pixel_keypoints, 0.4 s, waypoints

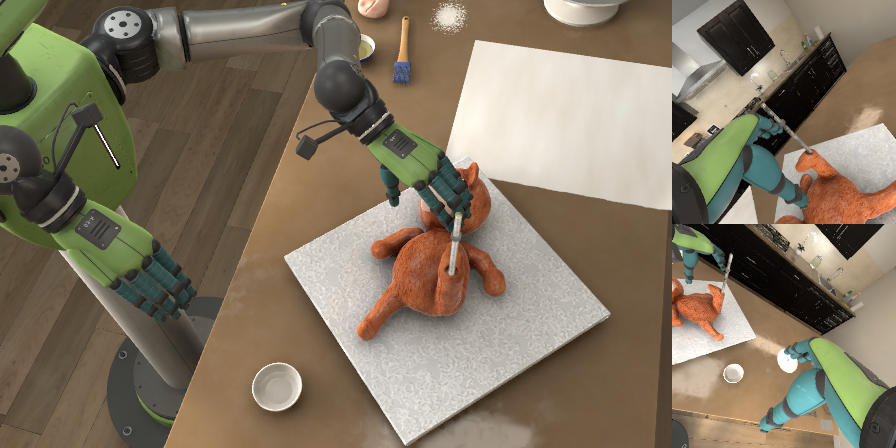R -233 64 883, 8 53 84, 88 37 -31, 96, tips 15 -12 123, 21 106 124, 4 106 125, -13 107 122, -28 104 102. L 129 -18 1057, 33 68 66, -67 -33 67, 96, tips 15 12 123, 17 -103 125, 4 -107 125, -12 -107 122, -28 -104 102. Camera 1183, -8 -53 -84

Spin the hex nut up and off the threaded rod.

R279499499 L544405494539475494596514494t500500500i504496499m499500500r500500500l500500500
